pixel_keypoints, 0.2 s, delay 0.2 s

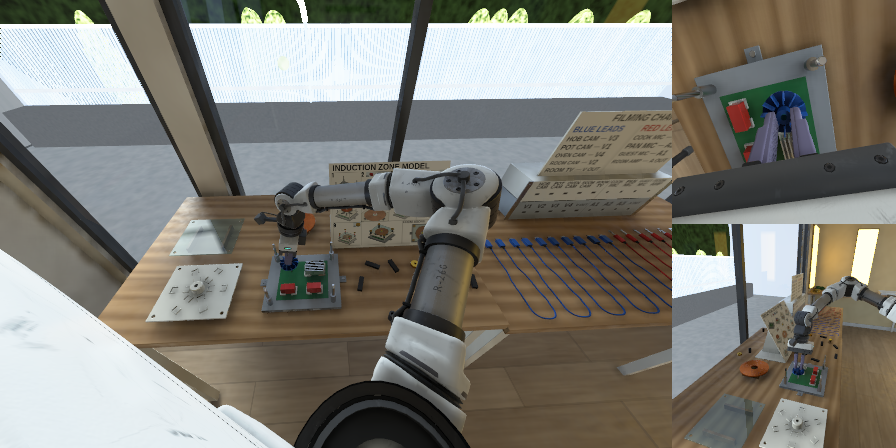R -145 103 689, -17 73 66, -4 -67 74, 16. Base. Camera 629, 0 -73 -68

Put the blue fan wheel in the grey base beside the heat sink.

R457508514455553521456546503 B500500500
